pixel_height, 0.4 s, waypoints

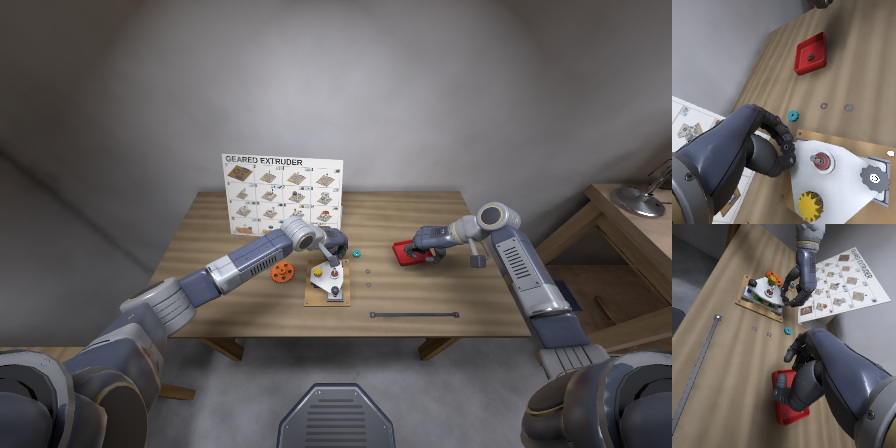R 251 607 369, 0 100 0, -94 0 34, 10, tips 17 29 107, 18 65 108, 6 43 74, -10 40 66, -21 39 60. L -1 661 415, 0 100 0, -73 -1 -68, 17, tips 15 -28 124, 24 -60 125, 6 -61 125, -10 -43 56, -22 -42 51. Base. Head 0 50. Camera 733, 0 77 64, 100 0 0

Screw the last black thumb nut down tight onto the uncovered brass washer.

R419258127t500500500i500500500m500500500r500500500l501500500 L335255074500573500485t501491498i499506498m501503500r500500500l500500500 B500500500
